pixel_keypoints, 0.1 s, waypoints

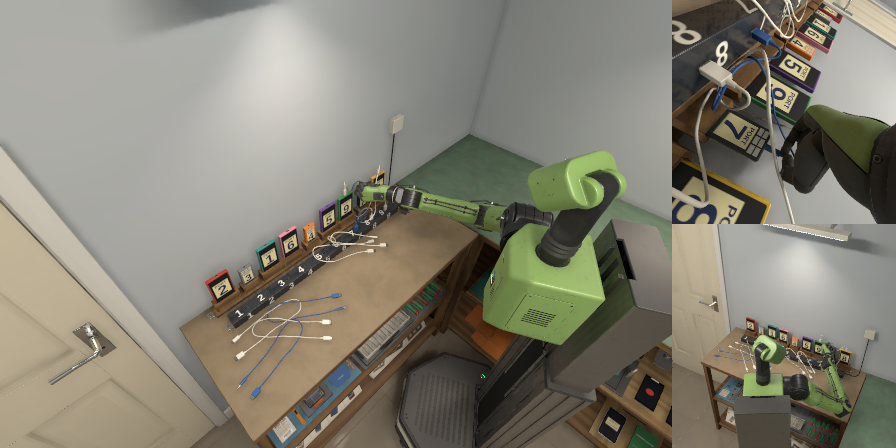R 100 -155 1385, -40 -55 73, -91 31 -26, 0, tips 12 39 107, 19 52 110, 7 45 64, -10 42 56. Base. Camera 1041, -3 -70 -72

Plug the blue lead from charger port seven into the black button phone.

R538464504526441504522443504t509523483i506477480m500500500r500501499 B500500500
